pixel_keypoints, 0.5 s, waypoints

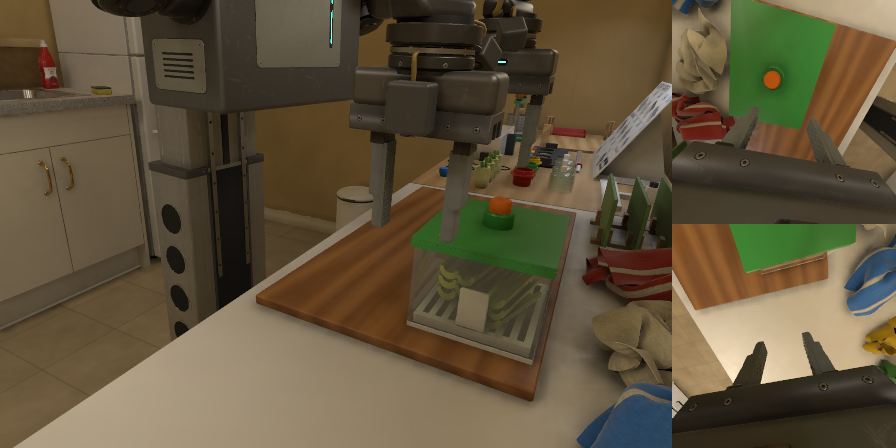R 67 -5 385, -3 93 36, 87 20 -45, 50. L 192 -89 560, -2 94 35, -87 -19 46, 68. Base. Camera 318, 3 -93 -35

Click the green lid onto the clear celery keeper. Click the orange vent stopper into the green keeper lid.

R592269500 L657207548609352546680362546 B500500500
